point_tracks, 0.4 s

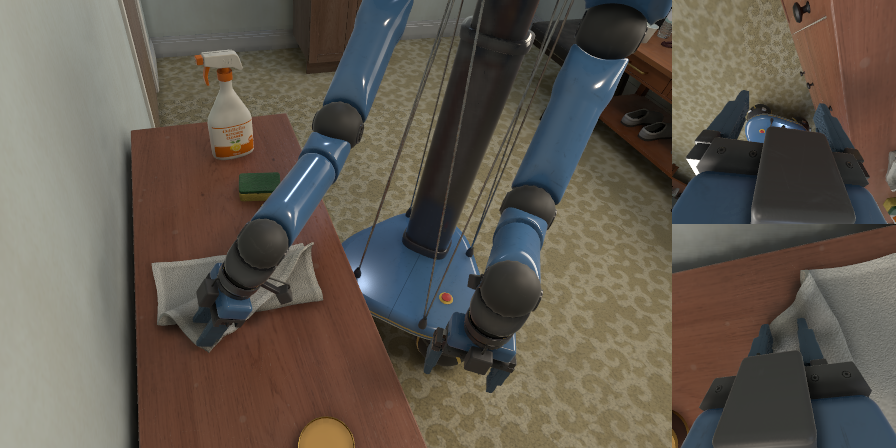R -229 183 789, -54 69 49, -32 -70 63, 38. L 207 247 752, -11 72 68, -96 -26 12, 94. Camera 737, 8 -68 -73
0: (233.1, 284.9, 0.730)
1: (206.1, 341.8, 0.771)
2: (201.5, 313.8, 0.807)
10: (483.2, 331.1, 0.670)
11: (425.4, 361.4, 0.758)
12: (493.2, 381.7, 0.745)

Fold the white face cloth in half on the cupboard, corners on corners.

0: (231.4, 280.1, 0.741)
1: (204.4, 333.3, 0.786)
2: (201.0, 311.0, 0.815)
10: (482.9, 331.2, 0.670)
11: (425.1, 361.6, 0.758)
12: (493.0, 381.8, 0.745)
